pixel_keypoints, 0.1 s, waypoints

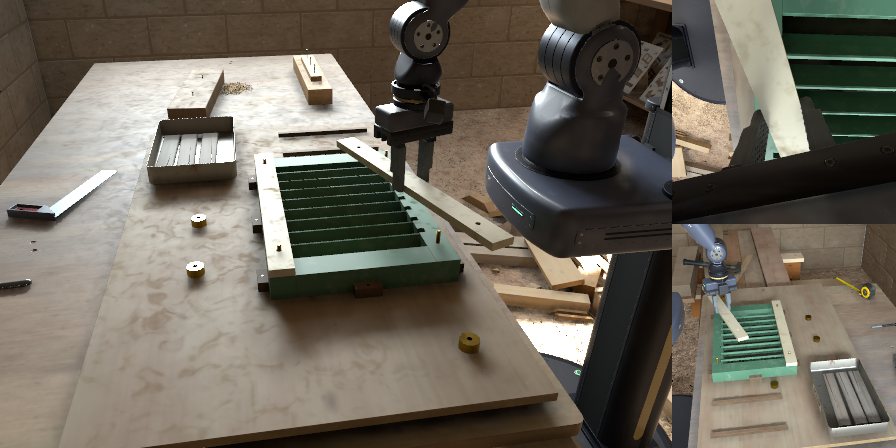R 116 -68 919, 1 88 48, -88 23 -41, 35. Base. Camera 520, 0 -88 -48

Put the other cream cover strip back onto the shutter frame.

R571311570574415556562416577 B500500501
